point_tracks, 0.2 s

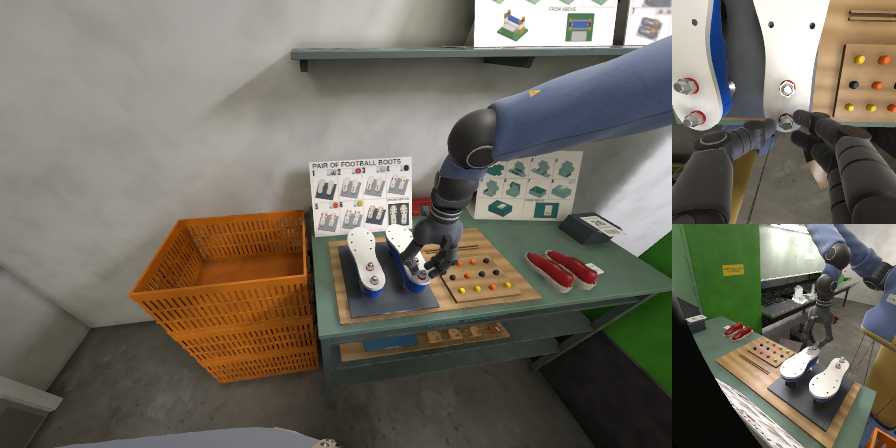R 237 120 605, 1 77 63, 100 -6 6, 19, tips 0 -21 176, 15 20 178, -15 20 178. Base. Camera 638, 0 -77 -64
0: (434.9, 234.5, 0.529)
1: (415.5, 268.0, 0.604)
2: (429.6, 266.9, 0.606)
3: (0.000, -0.021, 0.176)
4: (0.015, 0.020, 0.178)
5: (-0.015, 0.020, 0.178)
base: (0.000, 0.000, 0.000)

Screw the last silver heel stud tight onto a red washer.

0: (435.0, 235.6, 0.529)
1: (417.4, 271.3, 0.598)
2: (427.9, 265.5, 0.613)
